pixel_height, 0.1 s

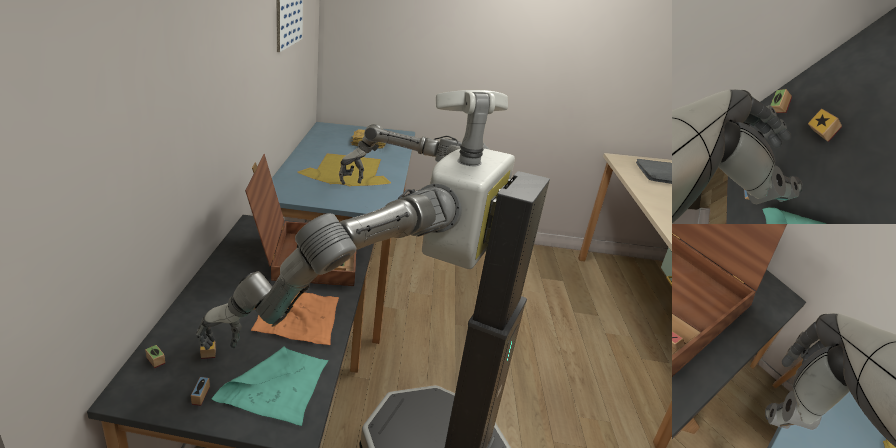R 109 923 2175, 9 99 -12, -100 9 -3, 34, tips 13 16 134, 16 85 135, 7 47 80, -11 43 71. L -276 1005 1180, 1 100 2, 99 -1 -15, 49, tips 13 -18 134, 25 -83 135, 7 -83 136, -11 -84 132. Base. Camera 1118, 2 46 89, 100 -4 0

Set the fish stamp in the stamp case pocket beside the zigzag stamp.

R350180195500500500500t499500500i500500500m500500500r500500501 L209352112499500500501t500500500m500500500r500500500 B500500500
